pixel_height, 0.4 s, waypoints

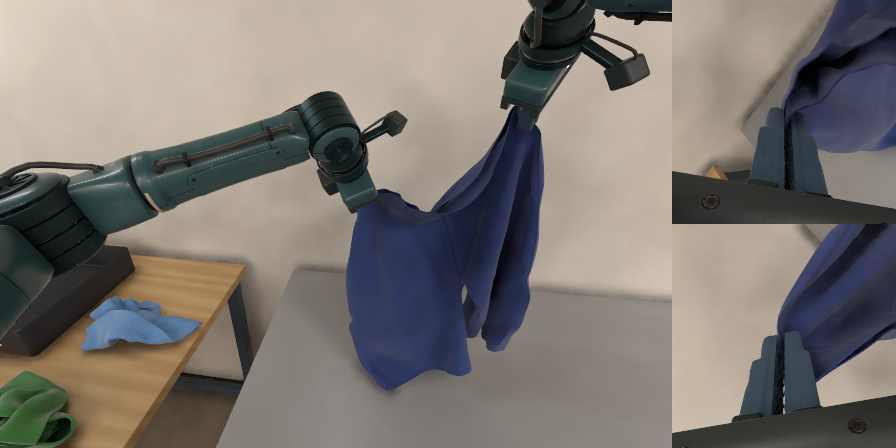R 287 93 497, 32 75 58, -60 64 -49, 4. L 47 225 517, 27 70 67, 31 59 -74, 3. Base. Head 9 29. Camera 831, 0 48 88, 100 0 0

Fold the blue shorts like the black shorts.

R531127721494478494502 L360177628498509515497 B500500500
